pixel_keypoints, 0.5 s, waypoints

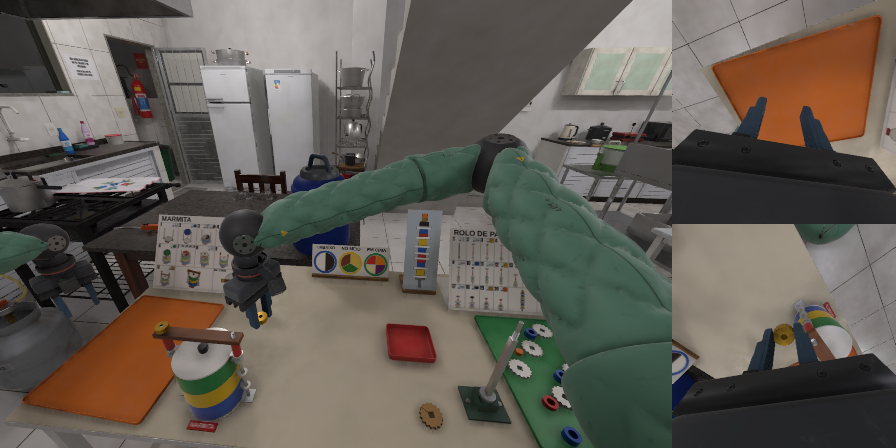R -165 203 555, 0 89 45, -49 39 -78, 27. L -708 229 705, 0 89 45, 59 -36 72, 48. Base. Camera 709, 1 -89 -46

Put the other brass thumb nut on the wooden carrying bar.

R375570460390632449386643482 L226569500 B500500500
